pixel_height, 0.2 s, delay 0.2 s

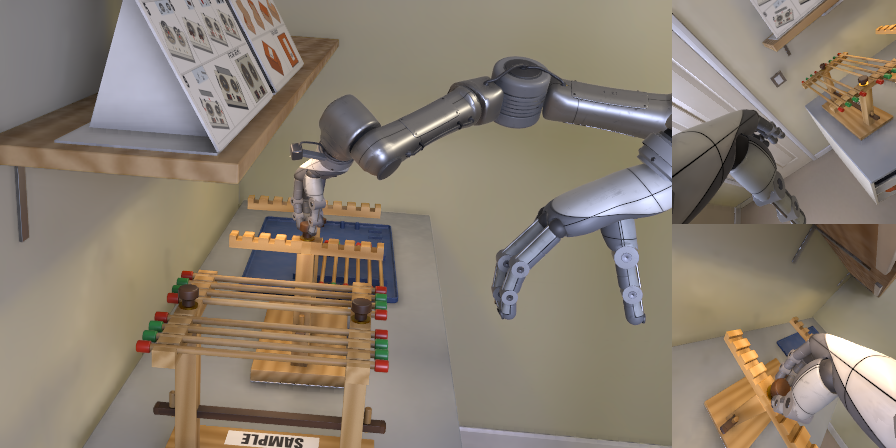R -21 446 1350, 0 100 0, -38 0 92, 21, tips 16 33 134, 25 70 135, 7 70 135, -11 64 132. L 245 294 699, 0 100 0, 100 0 -7, 104, tips 9 10 133, 25 -112 135, 6 -113 135, -11 -113 131. Base. Camera 755, 2 31 95, 100 -6 0

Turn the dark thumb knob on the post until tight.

R307223309500466500502t500499500i501500500m500501500r500501500 L568303460 B500500500
